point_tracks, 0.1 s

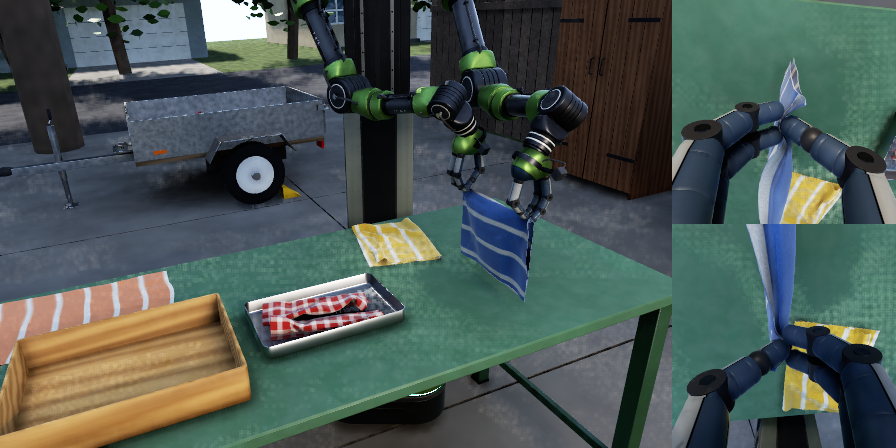R 340 -101 1323, 3 93 38, -93 17 -34, 0, tips 0 -4 143, 12 7 145, -12 8 145. L 425 -20 1124, 7 92 40, -92 21 -32, 0, tips 0 6 142, 12 -9 144, -12 -7 144. Base. Camera 673, -5 -92 -39
0: (468.1, 139.3, 1.278)
1: (468.2, 184.0, 1.327)
2: (461.8, 185.1, 1.320)
3: (0.000, -0.004, 0.143)
4: (0.012, 0.007, 0.145)
5: (-0.012, 0.008, 0.145)
10: (530.5, 161.8, 1.076)
11: (522.6, 214.8, 1.120)
12: (529.8, 212.9, 1.127)
13: (0.000, 0.006, 0.142)
14: (0.012, -0.009, 0.144)
15: (-0.012, -0.007, 0.144)
base: (0.000, 0.000, 0.000)

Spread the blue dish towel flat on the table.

0: (460.7, 132.4, 1.281)
1: (461.0, 177.2, 1.330)
2: (454.5, 178.3, 1.324)
3: (0.000, 0.005, 0.139)
4: (0.012, -0.001, 0.142)
5: (-0.012, 0.000, 0.142)
10: (520.9, 153.9, 1.078)
11: (513.3, 207.0, 1.123)
12: (520.6, 205.2, 1.129)
13: (0.000, 0.000, 0.139)
14: (0.012, -0.003, 0.142)
15: (-0.012, -0.002, 0.142)
